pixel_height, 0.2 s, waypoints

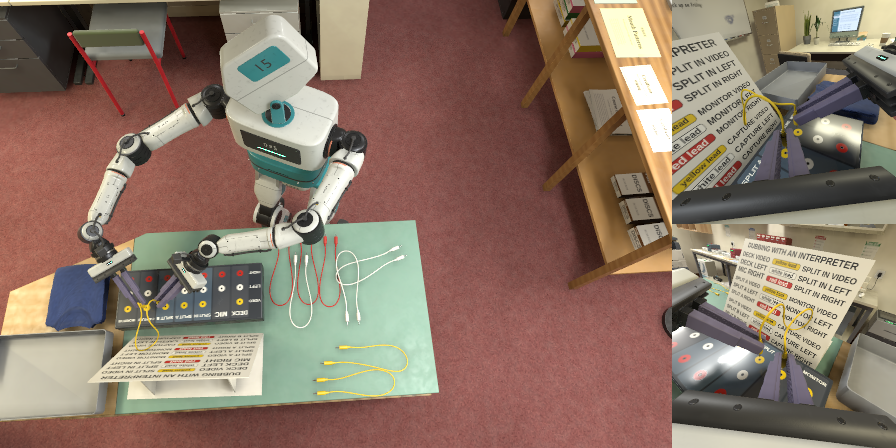R -585 1393 285, 49 50 -72, -83 0 -56, 10. L -520 1391 288, -67 50 -54, -63 0 78, 11. Base. Camera 1507, 2 93 37, 100 -2 0

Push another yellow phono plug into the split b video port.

R139302113500500500490 L159301114500500500489 B500500500
